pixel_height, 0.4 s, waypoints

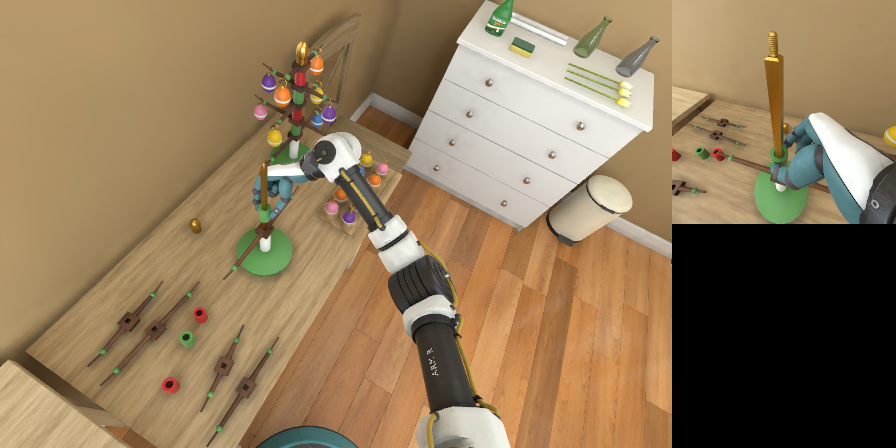R -51 689 451, -27 82 -51, -87 1 48, 12, tips 16 27 124, 15 63 125, 7 45 63, -10 43 56, -22 42 51. Base. Camera 904, 14 84 52, 99 -16 0

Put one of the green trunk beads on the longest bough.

R264219167500500500488t500511497i501489497m500500500r500499500l500500500 B500500500
